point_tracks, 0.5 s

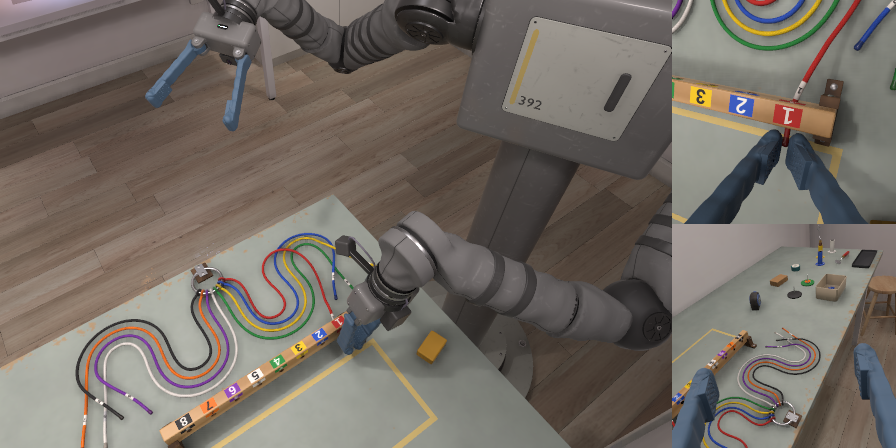R -228 -182 766, -36 91 -22, -93 -31 21, 124. L 25 194 803, -32 65 69, 78 -24 58, 5. Camera 802, 0 -62 -78
0: (221.9, 45.4, 0.792)
1: (231.2, 120.6, 0.751)
2: (152.5, 96.4, 0.781)
10: (377.4, 301.2, 0.720)
11: (355.8, 337.2, 0.810)
12: (344.3, 342.9, 0.796)

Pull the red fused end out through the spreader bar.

0: (221.9, 45.5, 0.792)
1: (231.2, 120.7, 0.751)
2: (152.5, 96.5, 0.781)
10: (399.8, 337.7, 0.686)
11: (376.4, 376.3, 0.771)
12: (367.2, 381.7, 0.759)
